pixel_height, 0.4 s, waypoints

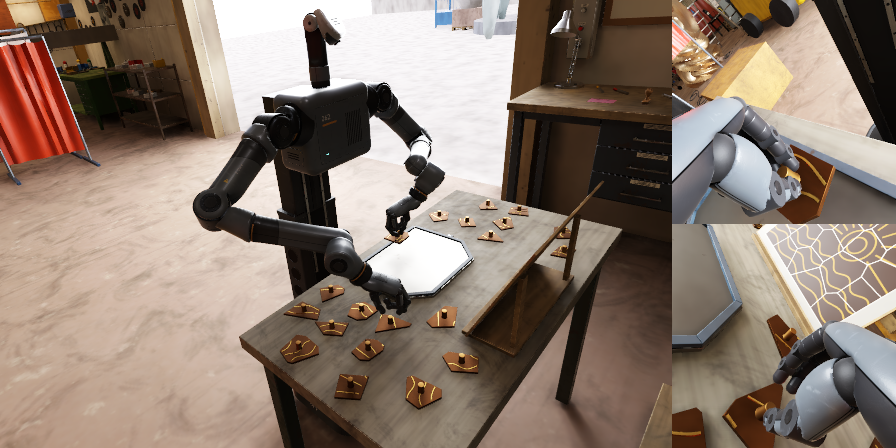R 70 748 893, 7 100 0, 100 -7 -2, 26, tips 17 26 123, 25 69 125, 6 68 125, -13 40 67. L 135 723 1259, -8 100 -2, 97 8 25, 4, tips 16 -33 123, 24 -54 125, 6 -53 124, -14 -43 56. Base. Camera 802, -5 47 88, 99 10 0

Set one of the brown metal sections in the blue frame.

R389307054500500500500t500500500i500500500m500499500r500500499 L368250074499499500496t502482494i499511496m500506497r500500500 B500500500
